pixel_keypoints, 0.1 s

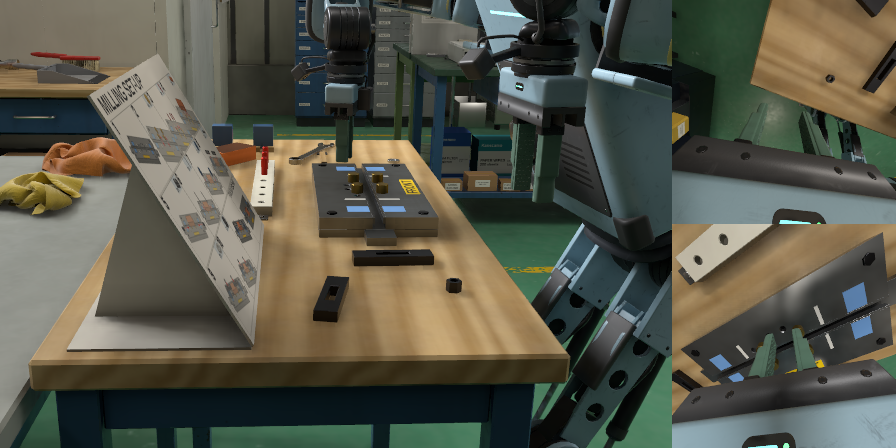R 14 -122 1363, -2 96 29, 20 -28 94, 24. L 213 -42 864, -2 96 29, -21 -29 93, 44. Base. Camera 375, 2 -95 -30

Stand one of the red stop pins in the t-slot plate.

R480278527476385527482377526 L704274500681430500707452500 B500500500
